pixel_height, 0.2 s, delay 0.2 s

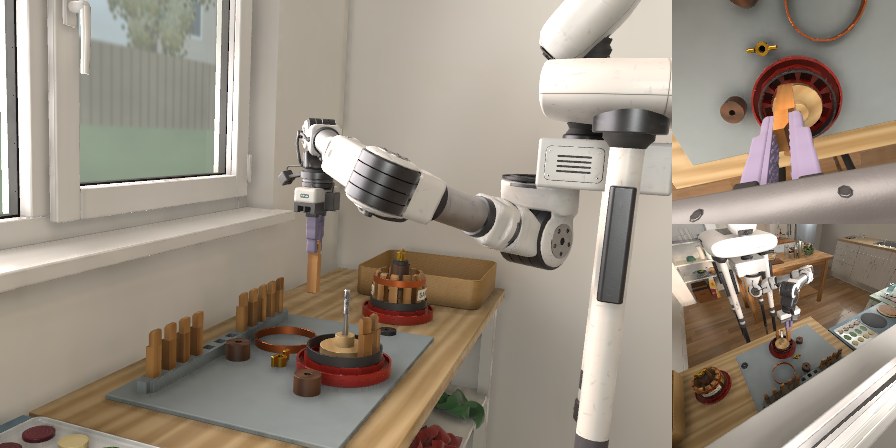R -33 232 1309, -1 100 1, 40 0 91, 11. Base. Camera 494, 1 14 99, 100 -5 0

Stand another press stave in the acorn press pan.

R363234292500587499489
